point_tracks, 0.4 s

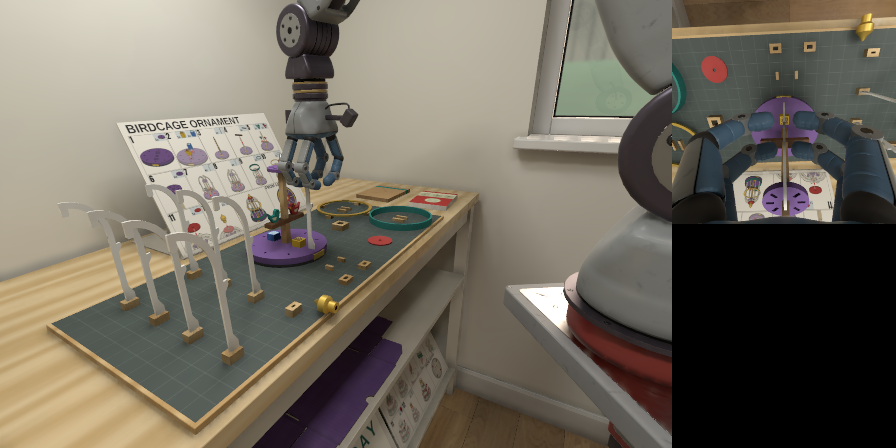R -40 -67 671, 2 95 32, -56 28 -78, 17, tips 18 -17 131, 18 17 131, -18 15 131, -18 -15 131. Base. Camera 1105, -2 -95 -33
0: (310.3, 117.6, 0.632)
1: (319.0, 184.1, 0.686)
2: (306.6, 188.3, 0.656)
3: (0.018, -0.017, 0.131)
4: (0.018, 0.017, 0.131)
5: (-0.018, 0.015, 0.131)
6: (-0.018, -0.015, 0.131)
base: (0.000, 0.000, 0.000)

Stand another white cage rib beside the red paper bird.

0: (312.6, 98.6, 0.601)
1: (320.1, 170.0, 0.654)
2: (310.5, 173.5, 0.625)
3: (0.019, -0.015, 0.131)
4: (0.018, 0.015, 0.131)
5: (-0.018, 0.015, 0.130)
